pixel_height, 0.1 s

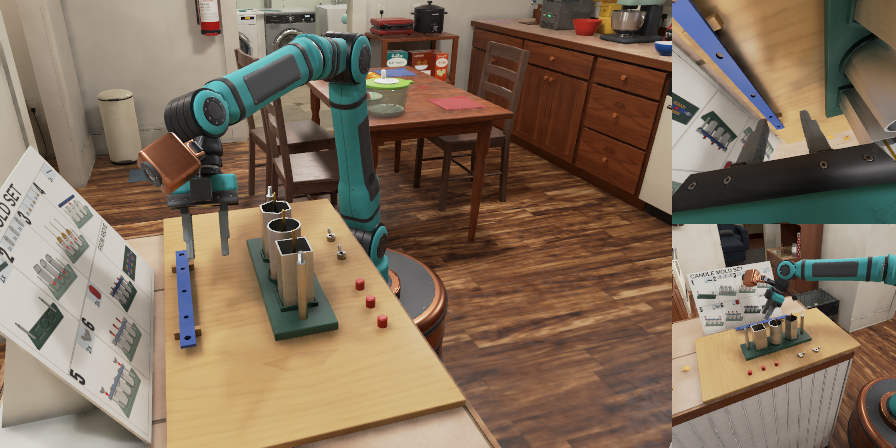R -213 435 769, 9 85 -51, 99 0 17, 44. Base. Camera 537, 0 45 89, 100 1 0

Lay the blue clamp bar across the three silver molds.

R186277068498490500500 B500500500
